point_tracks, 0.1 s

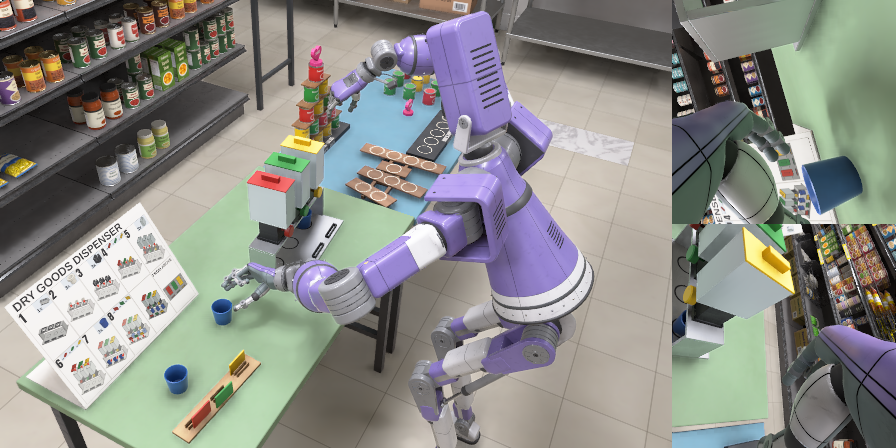R 13 -345 1912, -20 50 84, -88 28 -38, 38, tips 15 10 125, 15 83 126, 6 44 74, -10 40 66. L -267 187 1620, -84 54 -6, 43 58 -69, 68, tips 15 -5 125, 23 -88 126, 7 -88 125, -10 -40 66. Base. Camera 1248, 3 -78 -63
0: (347.7, 83.3, 1.811)
1: (347.5, 108.2, 1.923)
2: (330.7, 112.2, 1.901)
3: (0.015, 0.010, 0.125)
4: (0.015, 0.083, 0.126)
5: (0.006, 0.044, 0.074)
6: (-0.010, 0.040, 0.066)
10: (271.0, 269.7, 1.627)
11: (237.5, 306.5, 1.589)
12: (226.7, 284.0, 1.650)
13: (0.015, -0.005, 0.125)
14: (0.023, -0.088, 0.126)
15: (0.007, -0.088, 0.125)
16: (-0.010, -0.040, 0.066)
base: (0.000, 0.000, 0.000)

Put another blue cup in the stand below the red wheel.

0: (347.7, 83.3, 1.811)
1: (347.5, 108.3, 1.923)
2: (330.7, 112.2, 1.901)
6: (-0.010, 0.040, 0.065)
10: (270.3, 270.6, 1.629)
11: (236.5, 306.7, 1.593)
12: (226.4, 285.4, 1.650)
13: (0.015, -0.008, 0.124)
14: (0.023, -0.085, 0.126)
15: (0.006, -0.084, 0.125)
16: (-0.010, -0.040, 0.065)
